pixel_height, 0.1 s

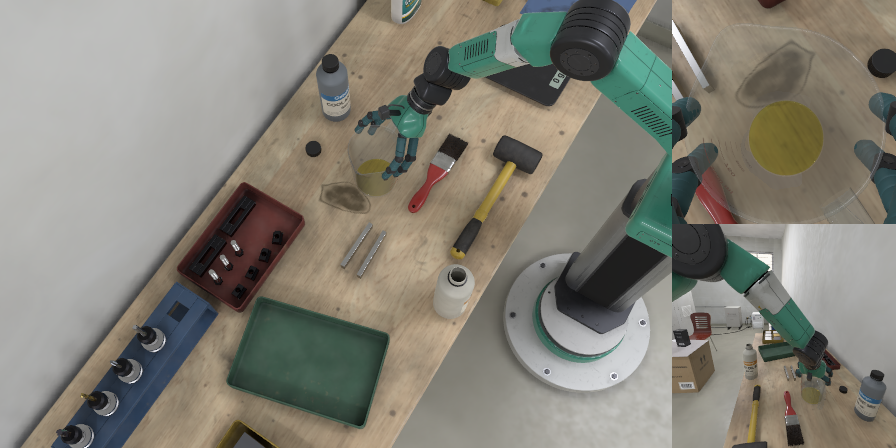R 3 1282 708, -55 79 -27, -44 0 90, 112, tips 18 -63 147, 18 65 147, -18 60 147, -18 -58 147. Camera 1409, -7 92 39, 100 7 0

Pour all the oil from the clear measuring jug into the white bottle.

R378150127500500500483t500532501i500453500m500453496r500545495
